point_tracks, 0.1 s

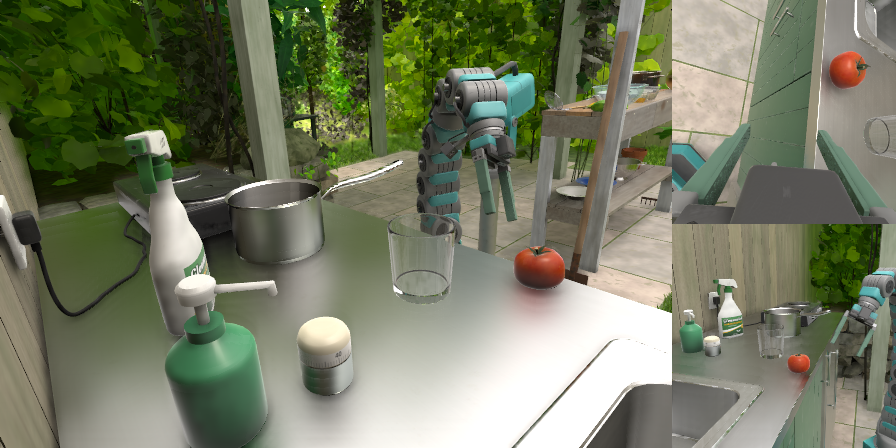R 303 -24 732, 7 96 -26, -72 -13 -68, 80. Camera 1222, -8 -93 -36
0: (488.9, 150.4, 0.763)
1: (511.3, 214.1, 0.766)
2: (487.2, 205.8, 0.698)

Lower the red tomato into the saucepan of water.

0: (493.4, 144.1, 0.746)
1: (508.2, 211.6, 0.751)
2: (502.4, 194.9, 0.666)
